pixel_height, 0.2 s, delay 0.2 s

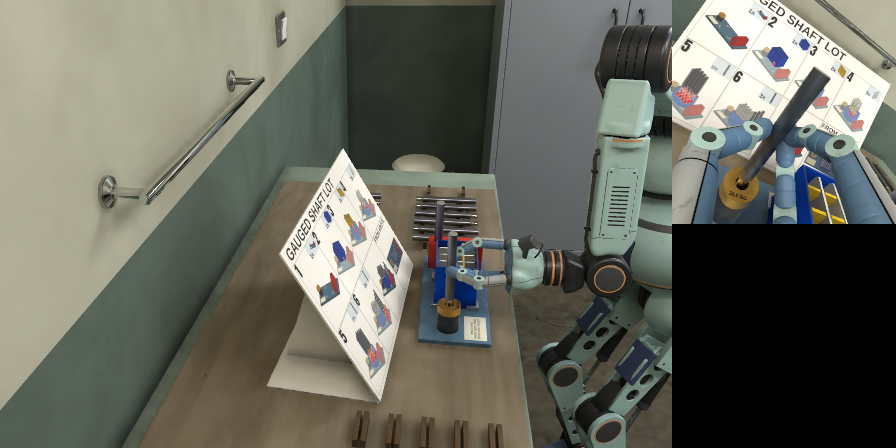R 191 596 946, -99 3 16, 16 -3 99, 8, tips 0 -20 146, 4 6 144, -6 5 143. Base. Camera 750, -1 47 88, 100 3 0

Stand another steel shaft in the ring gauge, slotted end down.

R453266149501500502505t500524487i478483480m521487482 B500500500
